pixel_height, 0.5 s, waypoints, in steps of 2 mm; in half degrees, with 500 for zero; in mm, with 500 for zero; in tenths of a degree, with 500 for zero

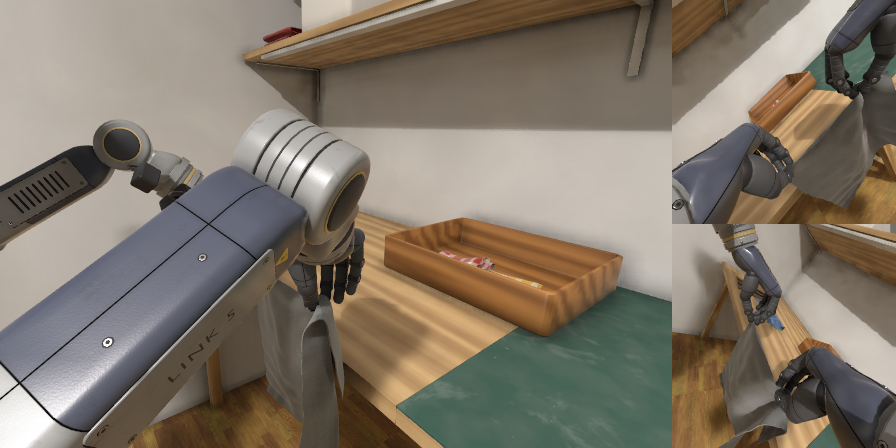R -24 203 392, 2 97 26, 7 -26 96, 0, tips 17 42 121, 21 57 124, 4 58 124, -13 55 122, -28 56 109. L -128 202 536, 24 97 8, -92 25 -31, 0, tips 16 -41 122, 21 -54 124, 4 -54 124, -13 -51 122, -27 -53 109. Base. Camera 1070, 0 27 96, 100 -1 0

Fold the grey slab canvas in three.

R340304424497500500501t500503499i500497499m500499500r500500500 L276262424499500503500t501495498i500505498m500501500r500500500l500500500
